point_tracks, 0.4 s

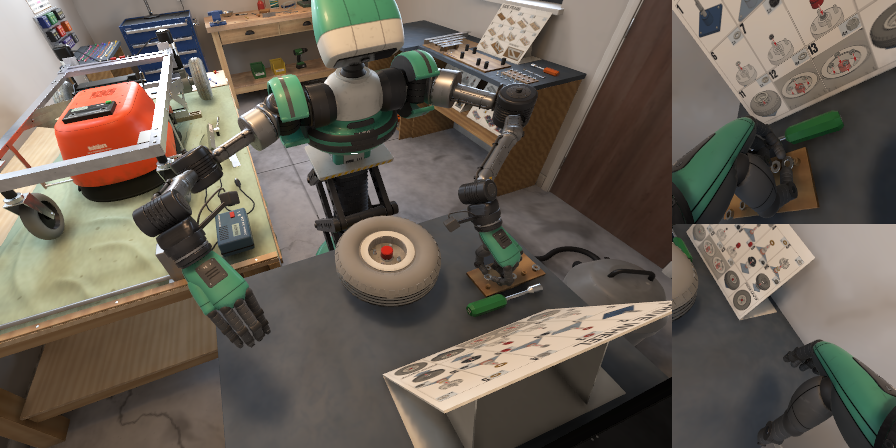R -167 161 572, 7 72 69, 73 43 -53, 95, tips 15 -8 124, 21 102 126, 4 102 125, -12 103 122, -27 100 104. L 379 132 773, 7 72 69, -56 -54 62, 5, tips 18 -32 107, 18 -59 108, 7 -45 64, -10 -42 57, -22 -41 52. Base. Camera 690, -7 -72 -69
0: (222.6, 270.2, 0.489)
1: (226.1, 293.9, 0.602)
2: (262.9, 330.4, 0.541)
3: (0.015, -0.008, 0.124)
4: (0.021, 0.102, 0.126)
5: (0.004, 0.102, 0.125)
6: (-0.012, 0.103, 0.122)
7: (-0.027, 0.100, 0.104)
10: (503.6, 243.5, 0.691)
11: (484.4, 273.3, 0.781)
12: (493.3, 280.0, 0.766)
13: (0.018, -0.032, 0.107)
14: (0.018, -0.059, 0.108)
15: (0.007, -0.045, 0.064)
16: (-0.010, -0.042, 0.057)
17: (-0.022, -0.041, 0.052)
base: (0.000, 0.000, 0.000)

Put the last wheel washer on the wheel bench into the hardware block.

0: (222.6, 269.8, 0.489)
1: (226.2, 293.5, 0.602)
2: (263.0, 330.0, 0.541)
3: (0.015, -0.009, 0.124)
4: (0.021, 0.102, 0.125)
7: (-0.028, 0.102, 0.104)
10: (502.6, 248.8, 0.698)
11: (484.8, 278.8, 0.786)
12: (491.8, 284.0, 0.773)
13: (0.018, -0.036, 0.105)
14: (0.019, -0.054, 0.106)
17: (-0.021, -0.041, 0.052)
